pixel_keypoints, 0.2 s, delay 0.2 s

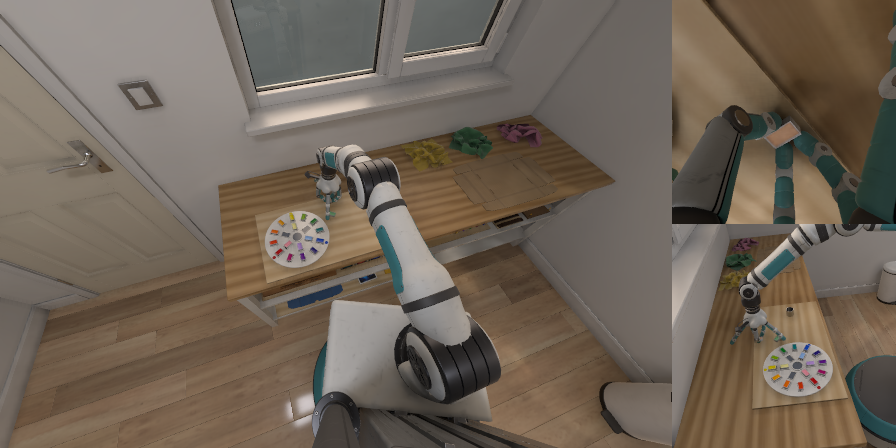R -30 -118 1097, 0 54 84, 96 -22 14, 20, tips 0 -18 147, 112 -36 129, 11 15 147, -10 15 147, -112 -37 129. Camera 886, 0 -54 -84

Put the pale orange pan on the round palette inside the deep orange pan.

R492432492489460493495458492t500502499i497501503m498498500r501498499l503501503
